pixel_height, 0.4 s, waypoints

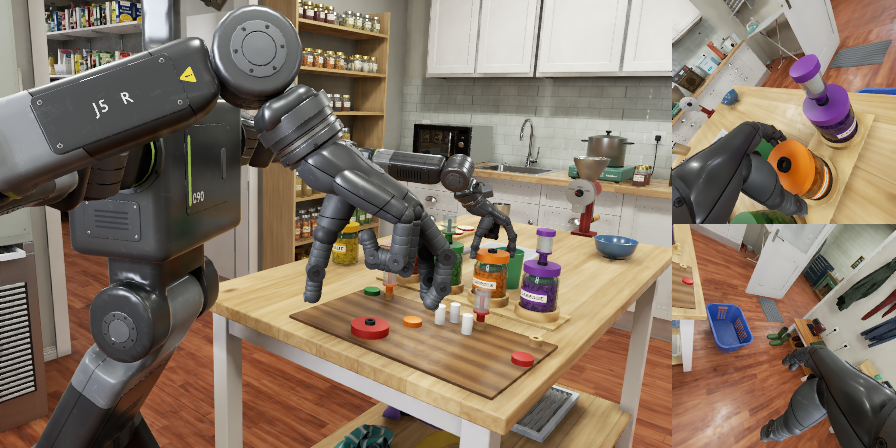R 37 164 472, 0 100 0, 100 0 1, 91, tips 15 -6 124, 24 100 125, 6 100 125, -10 41 66, -21 39 60. L 394 347 1303, 0 100 0, -95 0 -30, 87, tips 15 5 125, 24 -98 125, 6 -98 125, -10 -39 64, -21 -39 59. Base. Camera 480, 1 21 98, 100 -3 0

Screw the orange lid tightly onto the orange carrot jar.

R371289316500501500501t499499500i500500500m501500500r500500500l500500500 L491252133500397499501t500500500i500500500m500500500r500499501l500500500 B500500500
